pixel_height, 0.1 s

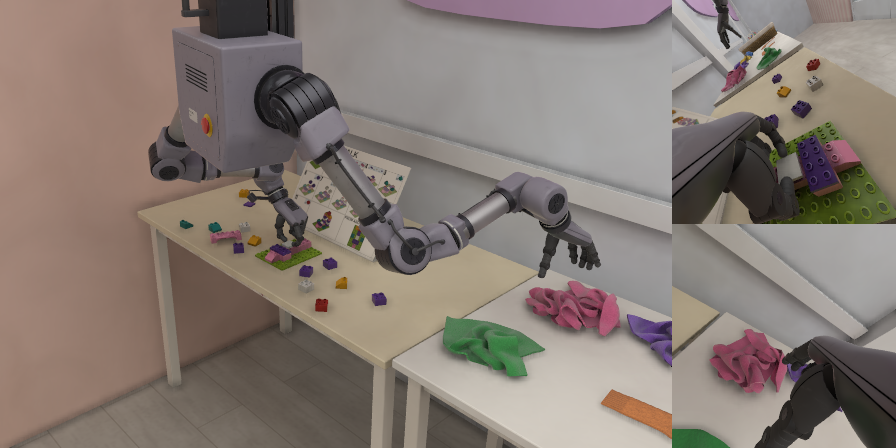R 518 714 1362, 0 100 0, 86 0 51, 96, tips 15 -12 123, 26 105 124, 5 106 125, -16 106 122, -40 102 103. L -129 895 1839, -1 100 -4, -80 1 59, 15, tips 15 -25 109, 23 -65 110, 5 -45 63, -12 -43 55, -28 -39 51. Base. Camera 910, 0 41 91, 100 -1 0

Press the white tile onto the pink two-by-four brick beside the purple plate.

R560266195 L289245009500500500485t501494498i500505498m500500500r500501501l500500500 B500500500
